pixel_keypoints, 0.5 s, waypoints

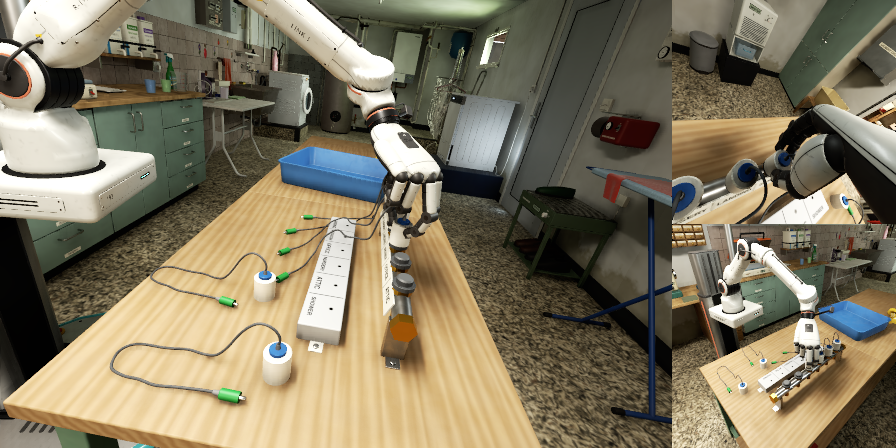R 138 -3 666, -11 91 41, 62 38 -68, 31, tips 20 41 176, 34 93 178, 8 94 178, -14 61 79, -31 59 72. Base. Camera 421, 12 -90 -42

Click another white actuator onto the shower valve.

R578408498558489491572499506t506543483i497479493m500478491r499500500l501500501 B500500500
